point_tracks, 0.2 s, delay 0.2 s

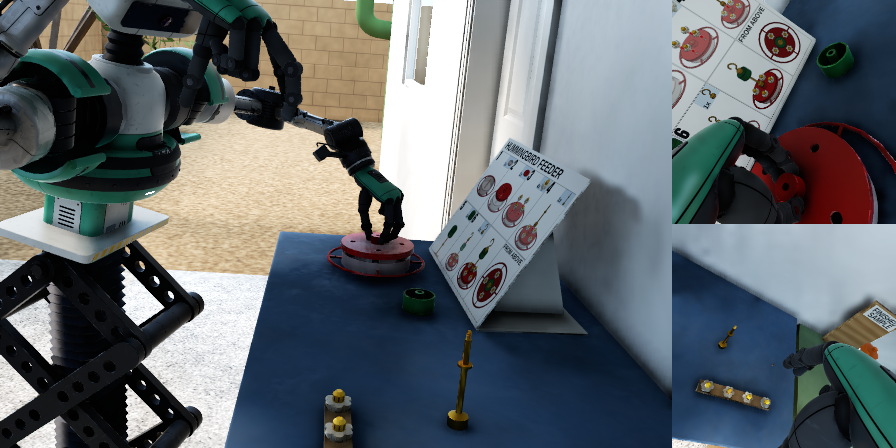R -104 -129 715, -7 96 28, 96 13 -24, 96, tips 15 -12 123, 23 106 124, 6 106 125, -10 40 66, -21 39 60. L 85 24 1379, -3 96 26, -81 -18 56, 19, tips 15 -28 124, 24 -61 125, 6 -63 125, -10 -43 56, -22 -42 51. Base. Camera 463, 7 -96 -27
0: (239.5, -19.5, 0.682)
1: (186.4, 95.9, 0.729)
2: (288.6, 106.0, 0.701)
3: (0.015, -0.012, 0.123)
4: (0.023, 0.106, 0.124)
5: (0.006, 0.106, 0.125)
6: (-0.010, 0.040, 0.066)
7: (-0.021, 0.039, 0.060)
10: (379.9, 176.7, 1.348)
11: (368.9, 232.9, 1.390)
12: (385.0, 236.5, 1.368)
13: (0.015, -0.028, 0.124)
14: (0.024, -0.061, 0.125)
15: (0.006, -0.063, 0.125)
16: (-0.010, -0.043, 0.056)
17: (-0.022, -0.042, 0.051)
base: (0.000, 0.000, 0.000)

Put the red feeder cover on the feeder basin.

0: (239.5, -19.4, 0.682)
1: (186.4, 96.0, 0.729)
2: (288.6, 106.1, 0.701)
5: (0.005, 0.106, 0.125)
10: (379.0, 182.1, 1.351)
11: (371.1, 238.8, 1.389)
12: (381.1, 241.0, 1.376)
13: (0.017, -0.045, 0.119)
14: (0.023, -0.051, 0.122)
15: (0.006, -0.055, 0.122)
16: (-0.010, -0.044, 0.055)
17: (-0.021, -0.042, 0.052)
